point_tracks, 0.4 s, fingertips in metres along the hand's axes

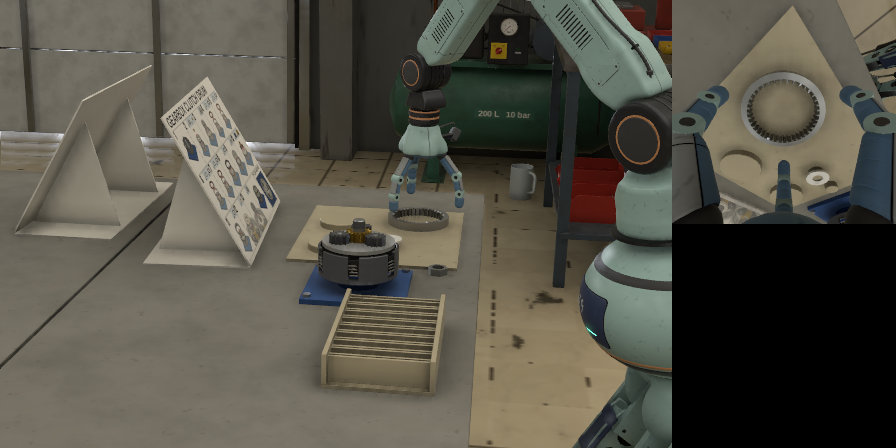R 168 -52 2207, -1 95 30, 20 30 -93, 134, tips 0 -75 147, 65 37 146, -65 37 147. Base. Camera 644, 1 -96 -29
0: (422.3, 137.3, 2.171)
1: (409.9, 186.4, 2.279)
2: (431.4, 207.8, 2.136)
3 thumb: (0.000, -0.075, 0.147)
4 index: (0.065, 0.037, 0.146)
5 middle: (-0.065, 0.037, 0.147)
base: (0.000, 0.000, 0.000)

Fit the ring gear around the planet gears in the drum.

0: (420.1, 150.6, 2.177)
1: (407.9, 199.3, 2.284)
2: (428.6, 221.1, 2.140)
